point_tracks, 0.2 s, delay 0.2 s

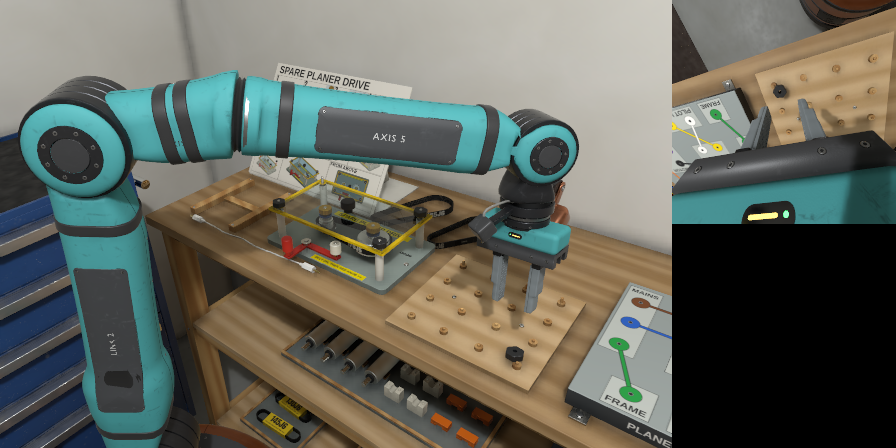R 258 106 767, 2 91 40, -73 -26 64, 39. Camera 612, -5 -86 -51
0: (523.4, 219.9, 0.718)
1: (533.1, 303.3, 0.748)
2: (494.8, 289.1, 0.785)

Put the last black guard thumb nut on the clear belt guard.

0: (525.4, 258.6, 0.738)
1: (536.1, 338.1, 0.768)
2: (497.7, 323.9, 0.803)
